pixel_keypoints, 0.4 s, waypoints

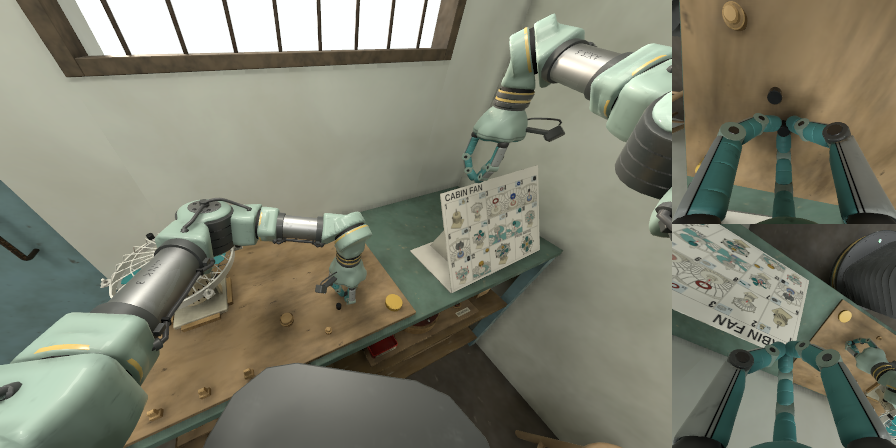R 343 -117 539, 0 77 64, -92 25 -29, 0, tips 0 -6 147, 7 5 147, -6 6 147. L 29 198 636, 0 76 65, -96 -19 21, 9, tips 0 12 146, 11 -6 145, -11 -7 146. Base. Camera 592, 0 -76 -64

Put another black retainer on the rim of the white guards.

R664348500644425500637427500t500503498i494497498m506497497 L497517361493567377501570381t500489494i487507492m515509491 B500500500
